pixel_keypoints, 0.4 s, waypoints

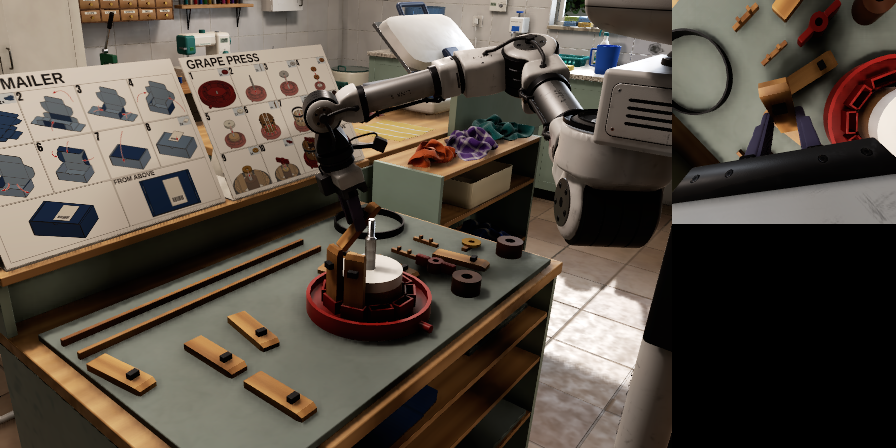R 37 -7 1165, 28 85 45, 37 34 -87, 31. Base. Camera 1412, 2 -93 -37

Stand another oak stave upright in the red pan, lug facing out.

R487414499523494452521499474
